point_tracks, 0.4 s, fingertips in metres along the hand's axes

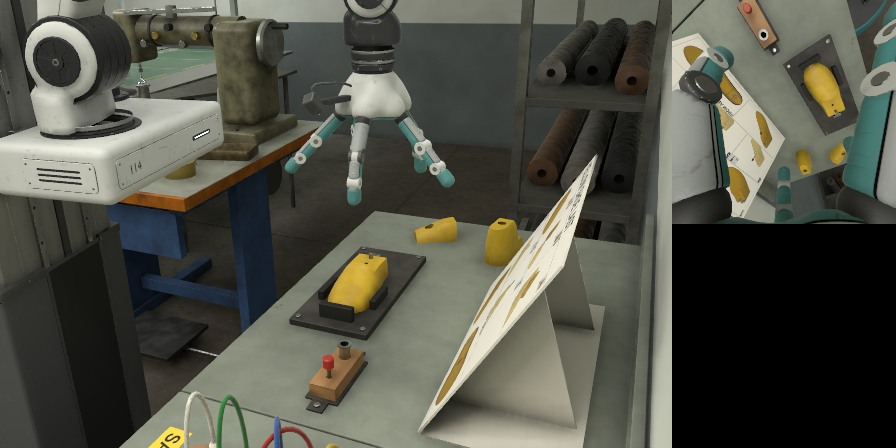R 55 -71 946, 3 92 38, 35 -36 86, 156, tips 0 -86 147, 113 -37 129, 51 70 147, -51 70 147, -113 -37 129. Camera 568, -4 -92 -38
0: (372.2, 90.8, 0.900)
1: (353.0, 194.0, 0.870)
2: (390.1, 157.1, 1.022)
3 thumb: (0.000, -0.086, 0.147)
4 index: (0.113, -0.037, 0.129)
5 middle: (0.051, 0.070, 0.147)
6 ring: (-0.051, 0.070, 0.147)
7 little: (-0.113, -0.037, 0.129)

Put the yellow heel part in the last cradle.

0: (405.4, 92.8, 0.954)
1: (371.6, 183.2, 0.953)
2: (434.7, 161.0, 1.046)
3 thumb: (0.000, -0.072, 0.147)
4 index: (0.112, -0.037, 0.129)
5 middle: (0.041, 0.055, 0.147)
6 ring: (-0.041, 0.055, 0.147)
7 little: (-0.112, -0.037, 0.129)
